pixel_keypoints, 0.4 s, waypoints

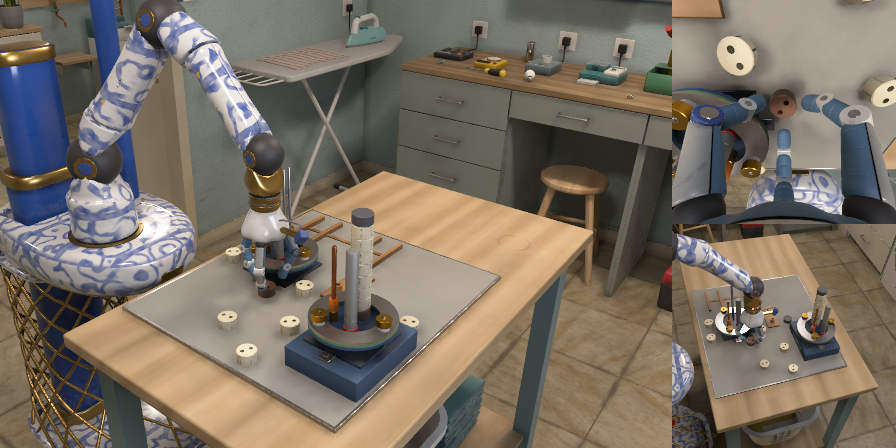R -136 100 1265, -3 89 45, -92 15 -35, 46, tips 0 -31 147, 27 15 147, -27 15 146. Base. Camera 1538, 1 -90 -45

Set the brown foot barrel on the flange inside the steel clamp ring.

R429511506447586506413596505t500500499i500500500m499501500 B500500500
